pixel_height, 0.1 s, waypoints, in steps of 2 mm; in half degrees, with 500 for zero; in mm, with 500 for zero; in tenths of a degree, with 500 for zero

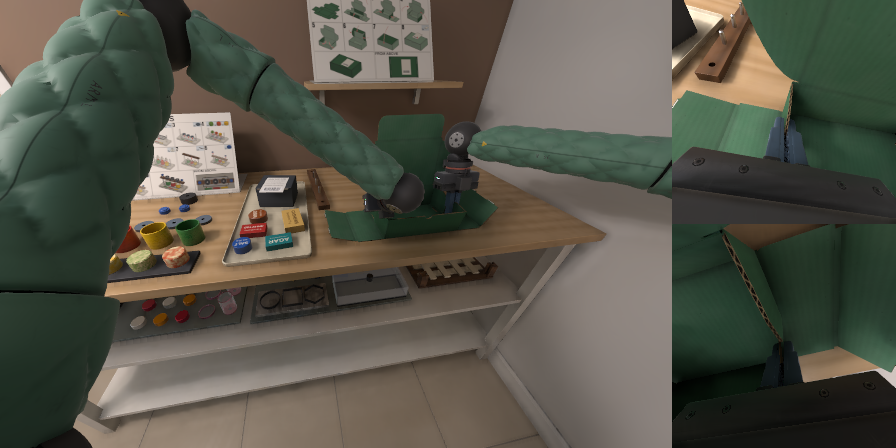R 350 360 586, 3 98 -21, 99 0 14, 3. L 118 348 603, -13 61 78, 99 1 16, 3. Base. Camera 1237, 0 57 82, 100 0 0

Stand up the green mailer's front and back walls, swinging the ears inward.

R449212437500501500501 L374208441508502500501 B500500500
